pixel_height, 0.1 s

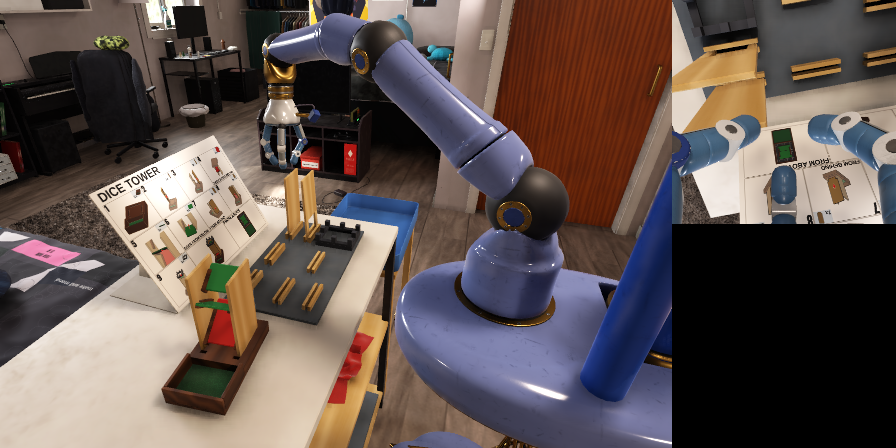R -132 346 946, -1 99 -11, -84 -7 -54, 37, tips 0 -26 146, 23 14 147, -23 13 147. Base. Camera 594, 0 49 87, 100 0 0

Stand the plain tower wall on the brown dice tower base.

R286154250508487499501t500500500i500500500m500500500
